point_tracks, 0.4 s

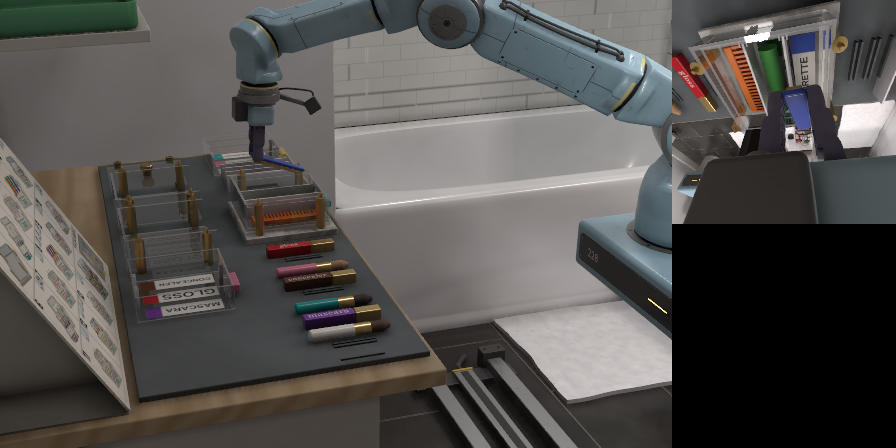R -133 -122 1652, -5 93 36, -32 -36 88, 19. Base. Camera 665, -1 -92 -39
0: (258.3, 81.9, 1.609)
1: (259.4, 154.7, 1.635)
2: (253.8, 148.0, 1.669)
base: (0.000, 0.000, 0.000)

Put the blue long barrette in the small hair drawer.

0: (259.5, 85.0, 1.623)
1: (258.5, 156.7, 1.651)
2: (253.4, 150.8, 1.681)
